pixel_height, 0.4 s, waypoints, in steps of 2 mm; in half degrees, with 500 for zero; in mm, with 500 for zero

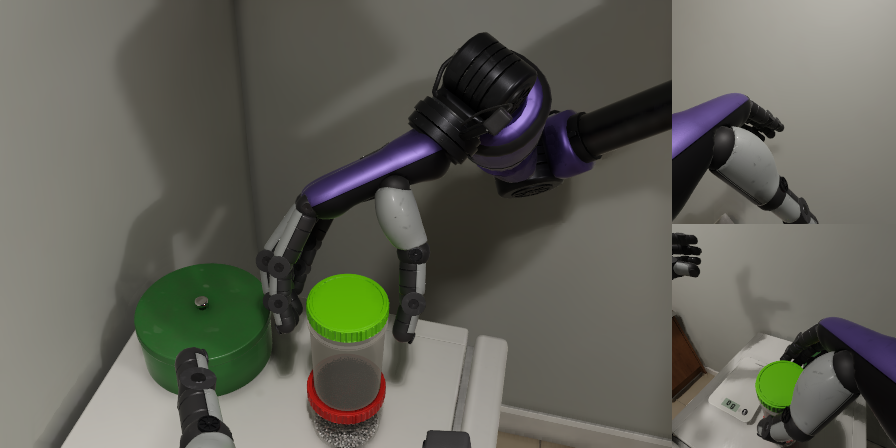R 7 671 628, -7 83 -56, -99 0 13, 117, tips 26 10 218, 37 153 219, 6 153 220, -22 153 213, -48 157 190. L -205 482 353, -55 9 83, 83 15 53, 168, tips 26 18 216, 37 -182 218, 7 -183 219, -22 -184 213, -49 -181 180. Camera 1741, 0 64 77, 100 1 0

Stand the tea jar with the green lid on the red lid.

R343315535500500500501t500500500i500501500m500501499r500502500l500501500 L073412629500500500500
